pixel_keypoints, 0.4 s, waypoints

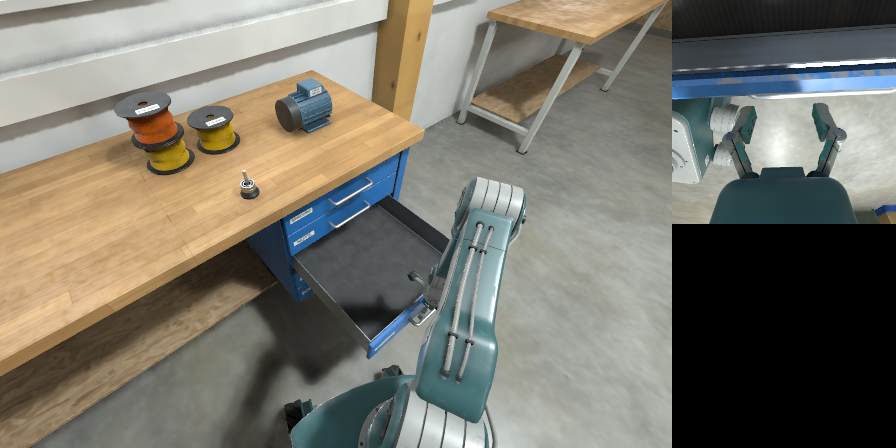R 299 286 989, 0 66 75, 77 -47 42, 55. Base. Camera 1028, 0 -66 -75

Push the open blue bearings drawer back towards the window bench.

R598601501581639501596618501 B500500500
